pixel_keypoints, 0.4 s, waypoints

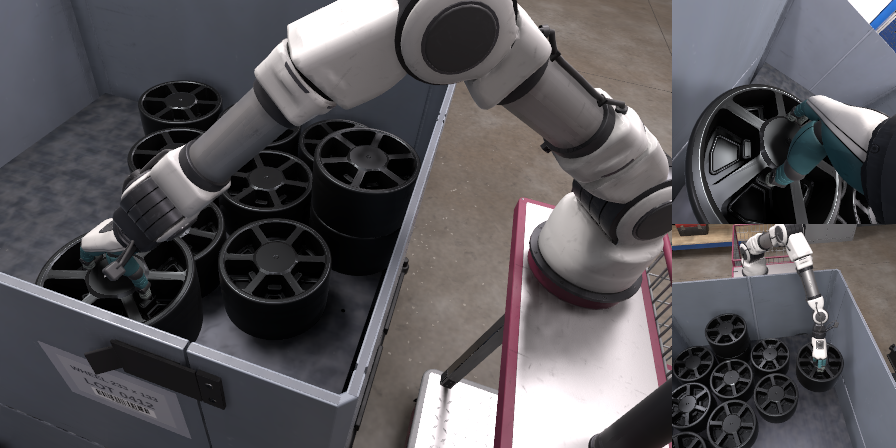R -335 88 732, -9 70 71, -89 -38 26, 80, tips 14 0 124, 24 97 126, 6 94 126, -10 43 55. Camera 1437, 9 -70 -71

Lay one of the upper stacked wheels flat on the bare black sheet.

R279557583316641577277609569t502544495i498481502m500476496r500499501
